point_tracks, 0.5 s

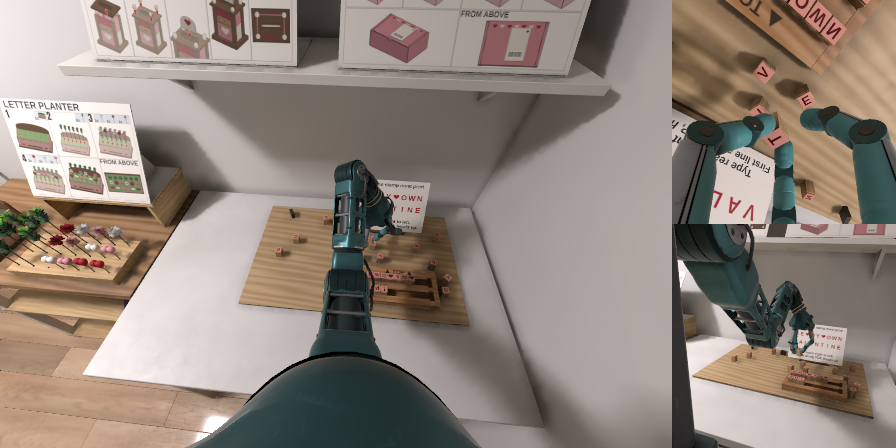R 103 40 774, -2 66 75, -100 -1 -2, 25, tips 0 -18 151, 22 13 153, -17 10 153. Base. Camera 725, 0 -64 -76
0: (374.1, 208.4, 0.684)
1: (376.3, 236.0, 0.774)
2: (361.5, 236.0, 0.774)
3: (0.000, -0.018, 0.151)
4: (0.022, 0.013, 0.153)
5: (-0.017, 0.010, 0.153)
base: (0.000, 0.000, 0.000)

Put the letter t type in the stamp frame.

0: (409.7, 242.8, 0.601)
1: (402.7, 266.9, 0.697)
2: (392.9, 269.9, 0.689)
3: (0.000, -0.014, 0.150)
5: (-0.010, 0.006, 0.150)
